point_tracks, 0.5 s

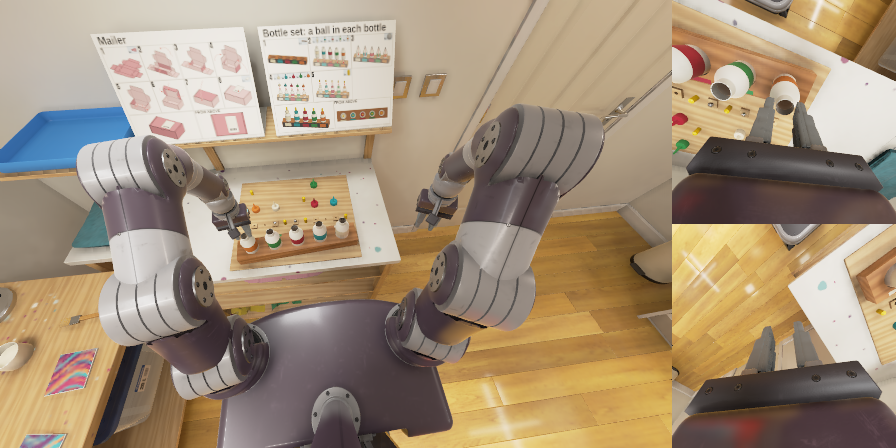R 275 -1 700, 0 56 83, -95 -26 17, 28. L -310 32 753, 0 54 84, -96 24 -16, 28. Base. Camera 807, 0 -54 -84
0: (438.5, 197.4, 0.601)
1: (431.8, 224.7, 0.696)
2: (415.8, 220.7, 0.704)
10: (227.7, 211.5, 0.652)
11: (234.5, 234.3, 0.749)
12: (249.4, 230.7, 0.757)
base: (0.000, 0.000, 0.000)

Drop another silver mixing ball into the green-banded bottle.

0: (438.5, 197.4, 0.601)
1: (431.8, 224.7, 0.696)
2: (415.9, 220.7, 0.704)
10: (236.1, 201.2, 0.661)
11: (241.8, 225.0, 0.759)
12: (256.4, 221.5, 0.766)
